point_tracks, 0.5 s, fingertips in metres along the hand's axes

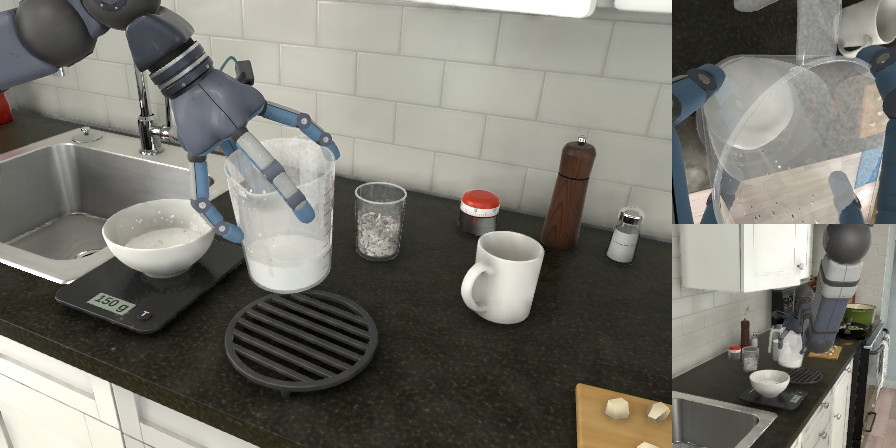R -65 -32 617, 53 73 43, 42 22 -88, 122, tips 0 -66 148, 79 -4 147, 0 72 150, -61 -3 147. Base. Camera 1352, 2 -89 -46
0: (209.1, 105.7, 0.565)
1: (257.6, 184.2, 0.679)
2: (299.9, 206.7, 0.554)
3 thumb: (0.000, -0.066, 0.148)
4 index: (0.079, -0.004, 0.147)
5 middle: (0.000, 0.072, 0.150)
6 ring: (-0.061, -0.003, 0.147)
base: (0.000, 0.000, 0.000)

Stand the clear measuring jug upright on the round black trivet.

0: (229.1, 142.4, 0.544)
1: (268.7, 227.5, 0.647)
2: (323.2, 243.9, 0.539)
3 thumb: (-0.002, -0.039, 0.146)
4 index: (0.042, -0.004, 0.151)
5 middle: (0.006, 0.055, 0.153)
6 ring: (-0.018, -0.012, 0.138)
